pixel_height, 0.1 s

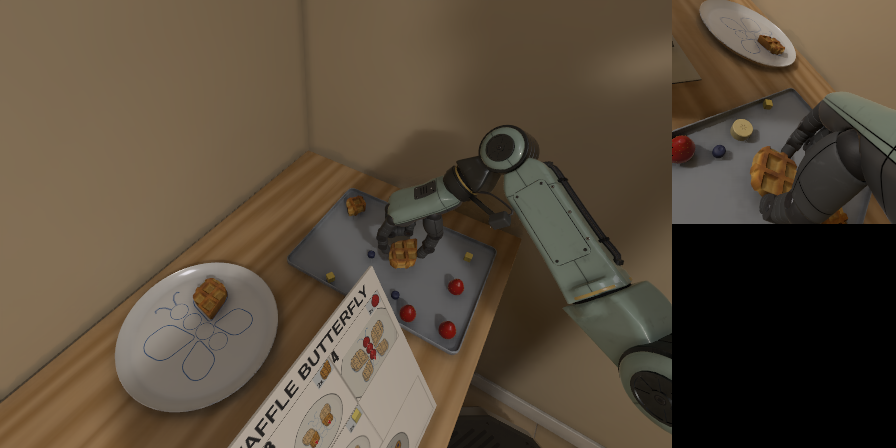R 145 530 415, -1 100 -5, -99 0 15, 32, tips 20 21 148, 20 90 150, 8 53 78, -13 50 70. Base. Camera 593, 1 74 67, 100 -2 0

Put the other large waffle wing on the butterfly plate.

R404241084500500500485t500507499i501493499m500500500r500500500 B500500500
